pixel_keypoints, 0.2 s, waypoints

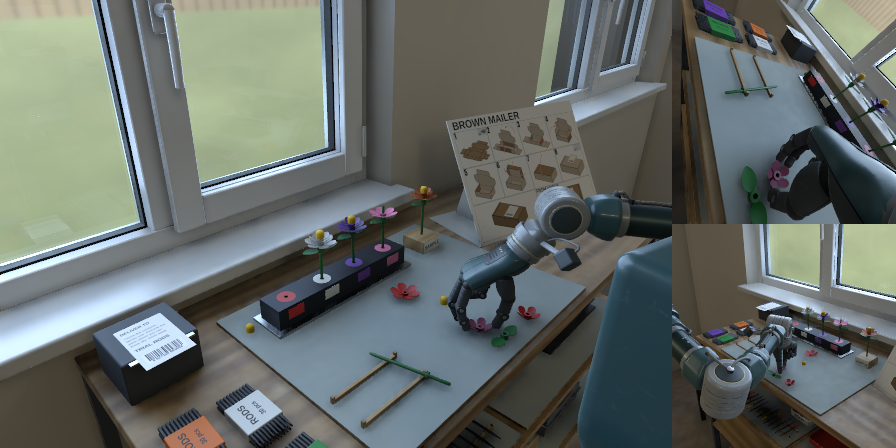R 245 164 820, 3 91 42, -100 -1 10, 35, tips 15 21 124, 24 71 126, 7 71 126, -10 40 64, -21 39 58. Base. Camera 1329, -3 -91 -42

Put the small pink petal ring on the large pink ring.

R643508502651604502621603501t500502500i500499500m500500500r500500500l500500500 B499499500
